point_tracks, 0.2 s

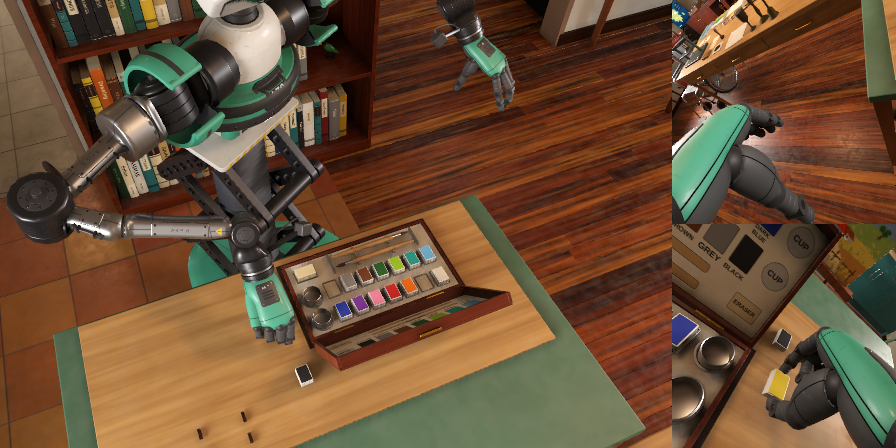R -102 200 1141, 0 62 79, 41 72 -56, 18, tips 15 23 124, 15 68 125, 7 44 73, -10 40 65, -21 39 58. L 335 -300 1408, 1 61 79, -82 -45 36, 96, tips 15 12 123, 21 -106 124, 4 -106 125, -13 -107 122, -28 -104 102. Base. Camera 1075, 0 -61 -79
0: (276.5, 295.9, 1.047)
1: (277.7, 320.9, 1.152)
2: (284.8, 337.2, 1.131)
3: (0.015, 0.023, 0.124)
4: (0.015, 0.068, 0.125)
5: (0.007, 0.044, 0.073)
6: (-0.010, 0.040, 0.065)
7: (-0.021, 0.039, 0.058)
10: (488.7, 51.3, 1.313)
11: (456.6, 85.3, 1.428)
12: (501.5, 103.9, 1.387)
13: (0.015, 0.012, 0.123)
14: (0.021, -0.106, 0.124)
15: (0.004, -0.106, 0.125)
16: (-0.013, -0.107, 0.122)
17: (-0.028, -0.104, 0.102)
base: (0.000, 0.000, 0.000)

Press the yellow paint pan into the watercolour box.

0: (291.7, 279.4, 1.026)
1: (293.0, 309.8, 1.126)
2: (297.4, 319.3, 1.114)
3: (0.016, 0.037, 0.121)
4: (0.017, 0.055, 0.122)
5: (0.007, 0.044, 0.070)
6: (-0.010, 0.040, 0.062)
7: (-0.020, 0.039, 0.056)
10: (488.7, 51.2, 1.313)
11: (456.5, 85.2, 1.428)
12: (501.4, 103.9, 1.387)
